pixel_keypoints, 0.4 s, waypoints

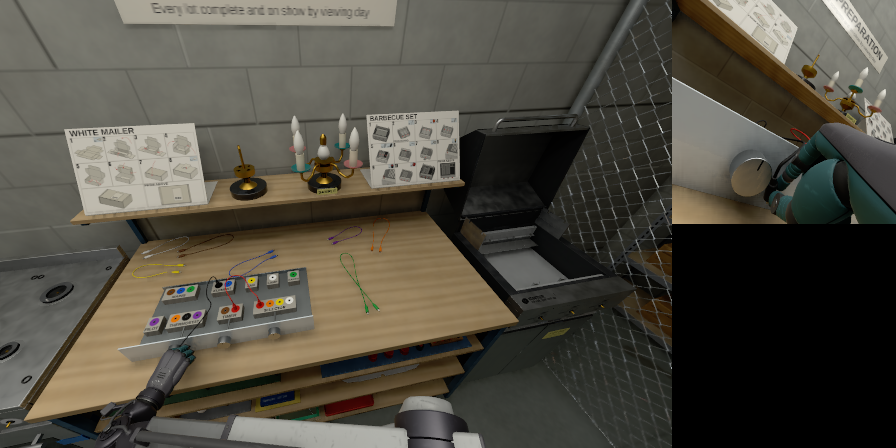R -475 411 754, -2 19 98, 22 -96 19, 0, tips 15 42 122, 16 59 121, 6 37 85, -9 31 75, -18 31 67. Base. Camera 825, 0 -79 -61

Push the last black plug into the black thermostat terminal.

R320713488346698488349683491t501506498i501496499m501498495r500498494l501499495 B500500500
